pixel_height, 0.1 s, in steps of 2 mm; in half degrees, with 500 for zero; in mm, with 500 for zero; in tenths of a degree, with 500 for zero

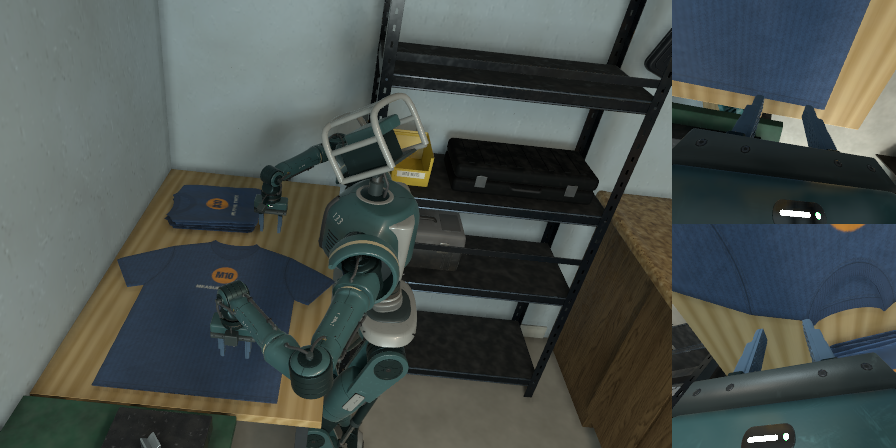R -127 1100 1593, 1 100 0, -100 1 5, 50. L -160 1085 996, 0 100 8, 100 0 -6, 53. Base. Camera 2025, 5 55 83, 100 -9 0

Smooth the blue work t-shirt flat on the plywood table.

R272234448500500500500 L235366451491499501497 B500500500
